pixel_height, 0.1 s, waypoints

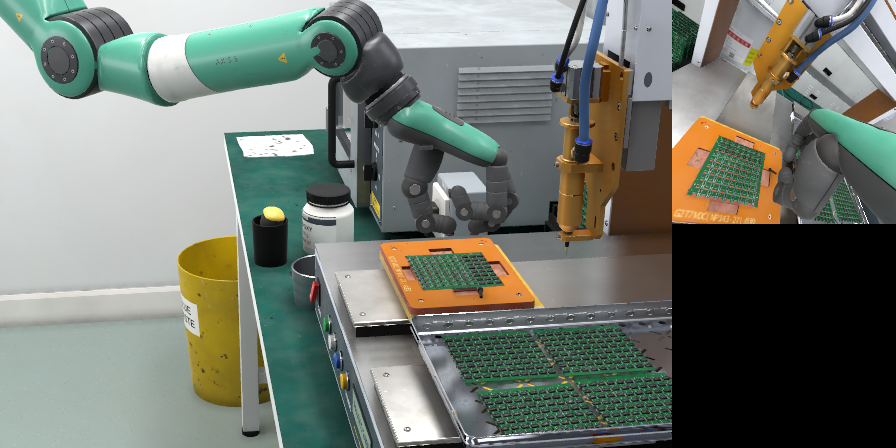R 148 472 1197, 6 99 -12, 99 -7 -12, 3, tips 25 41 132, 27 74 134, 9 54 92. Camera 702, 0 36 93, 100 0 0

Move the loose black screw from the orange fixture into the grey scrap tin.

R475266203514510506503t500498501i499503501m500500500
